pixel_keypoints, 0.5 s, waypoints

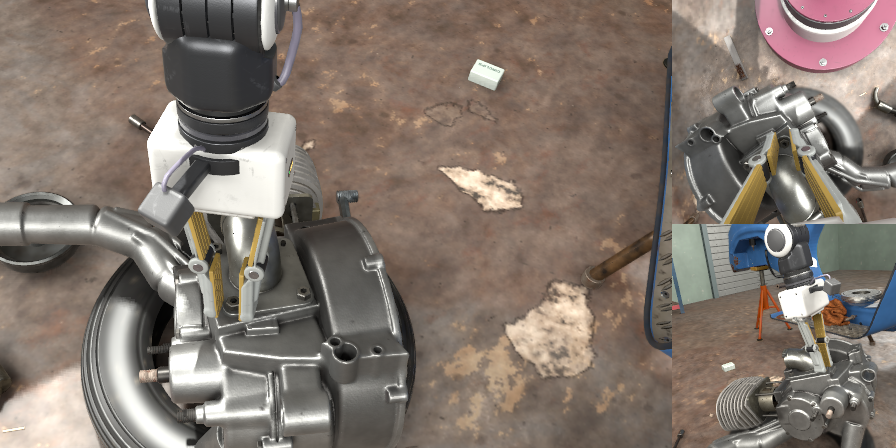R -93 64 611, -7 75 65, -99 -13 4, 18. Camera 871, 10 -60 -79

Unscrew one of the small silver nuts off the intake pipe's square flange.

R384444501398625482383581521
